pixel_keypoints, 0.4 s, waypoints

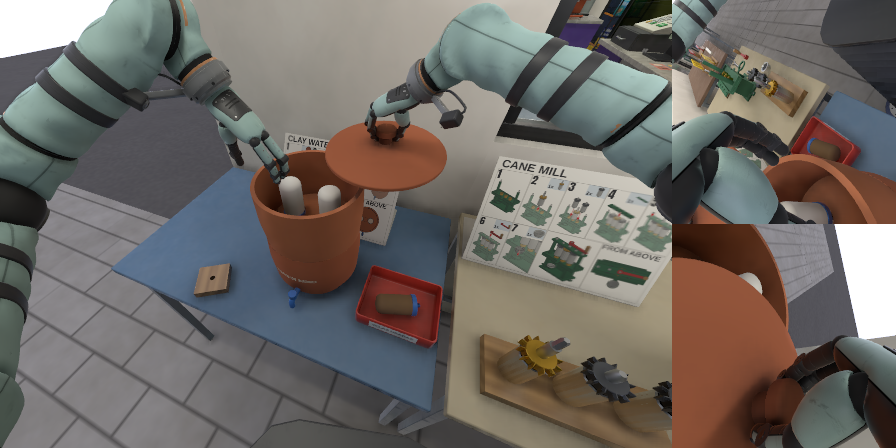R 102 -180 500, 12 35 93, -96 -19 20, 23, tips 13 20 104, 18 55 105, 4 54 105. L -128 -92 401, 2 56 83, -88 -39 29, 68, tips 13 1 105, 18 -79 105, 4 -80 106. Base. Head 8 38. Camera 654, -2 -69 -72

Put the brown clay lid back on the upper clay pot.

R498293471512374479499371473t501520494i499482493m500495497 L292325276333416357386445374t501500500i500500500m500500500 B500500500 E501500
